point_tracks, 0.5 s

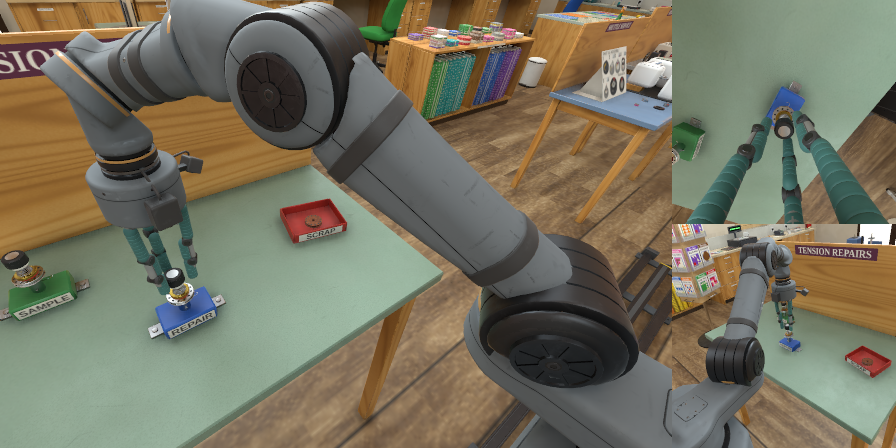R -264 80 527, -7 76 64, 95 -15 28, 39. Base. Camera 1400, 7 -76 -65
0: (150.3, 214.9, 0.450)
1: (152.3, 276.0, 0.519)
2: (191.7, 269.0, 0.535)
base: (0.000, 0.000, 0.000)

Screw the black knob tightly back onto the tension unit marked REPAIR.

0: (150.2, 215.2, 0.449)
1: (162.5, 268.7, 0.531)
2: (181.2, 277.0, 0.521)
